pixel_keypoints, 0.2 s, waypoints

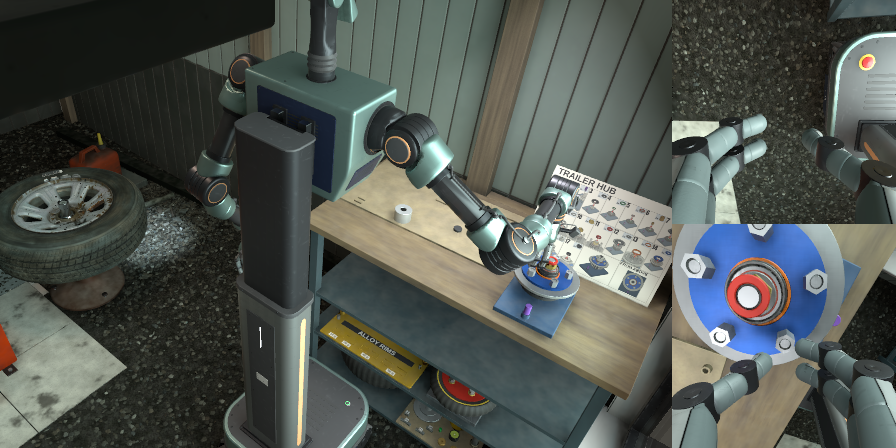R 565 100 1566, -7 79 61, -18 59 -78, 19, tips 0 -19 145, 12 17 147, -12 17 146. L -313 176 1963, -17 74 66, 72 54 -43, 30, tips 0 24 145, 12 -23 147, -12 -23 147. Base. Camera 2028, 6 -78 -62

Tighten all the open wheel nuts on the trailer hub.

R709495499692537501701553498t500497500i500503500m500503500 L414537500417579499406565501t500500500i500500500m500500500 B500500499
